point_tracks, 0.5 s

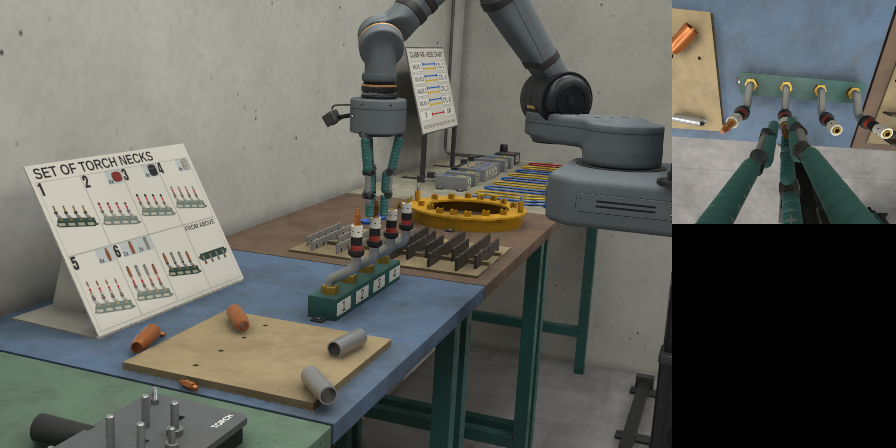R 71 -28 1608, -2 98 21, -39 -20 90, 17. Base. Camera 475, 3 -98 -21
0: (376.3, 141.4, 1.582)
1: (378.5, 209.4, 1.591)
2: (369.7, 205.6, 1.624)
base: (0.000, 0.000, 0.000)

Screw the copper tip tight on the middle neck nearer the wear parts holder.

0: (377.1, 141.4, 1.583)
1: (384.0, 208.6, 1.600)
2: (365.3, 206.3, 1.617)
